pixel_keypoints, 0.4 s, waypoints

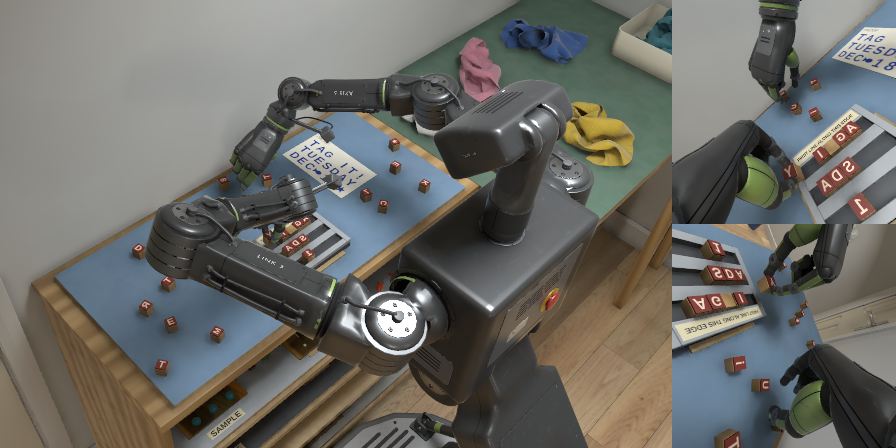R -189 -96 1621, -38 50 78, -43 65 -63, 17, tips 15 25 124, 15 70 126, 7 44 74, -10 40 66, -21 39 60. L -136 18 1500, -7 67 74, 61 61 -50, 7, tips 15 -30 124, 16 -60 126, 6 -45 62, -10 -43 56, -22 -42 51. Base. Camera 1203, 6 -68 -73

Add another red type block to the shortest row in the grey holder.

R398390513395420518383427524t500500500i500500500m500500500r500500500l500500500 L444465494445530496439521493t502486496i502514495m500501501r500500500l501501500 B500500500
